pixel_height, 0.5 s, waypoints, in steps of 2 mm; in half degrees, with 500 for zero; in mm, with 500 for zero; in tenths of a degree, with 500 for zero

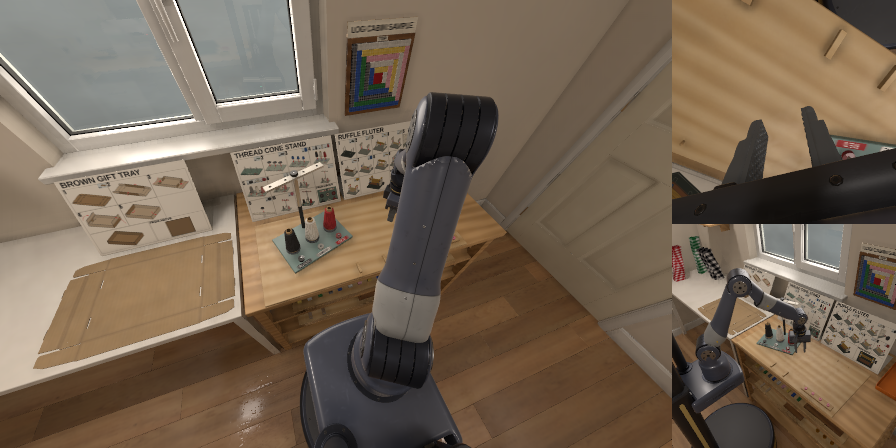R 204 608 534, 1 100 1, -44 1 -90, 35. Base. Camera 1533, 0 78 63, 100 0 0

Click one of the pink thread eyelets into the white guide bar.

R420229429501495500500 B500500500
